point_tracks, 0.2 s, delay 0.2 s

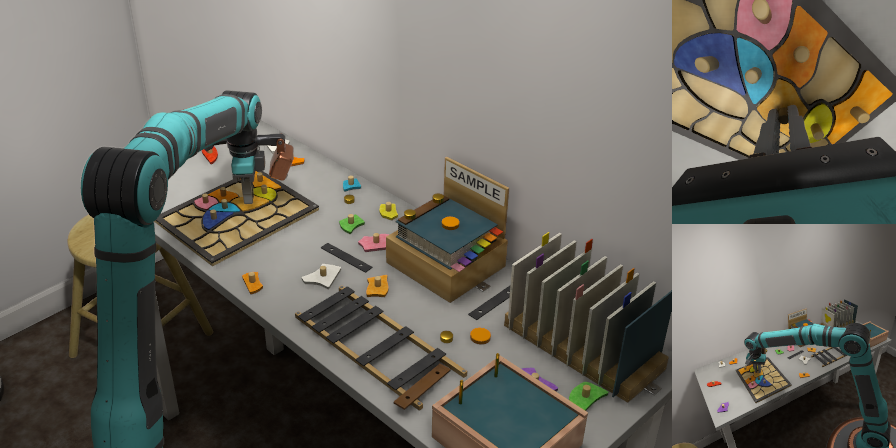R -203 -65 2132, 4 82 58, 0 -58 82, 13. Base. Camera 1212, -4 -81 -58
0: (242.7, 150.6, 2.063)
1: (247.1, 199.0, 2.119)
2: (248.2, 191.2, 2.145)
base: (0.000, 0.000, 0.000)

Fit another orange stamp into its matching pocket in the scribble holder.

0: (242.7, 151.0, 2.062)
1: (246.8, 201.5, 2.112)
2: (248.6, 189.1, 2.153)
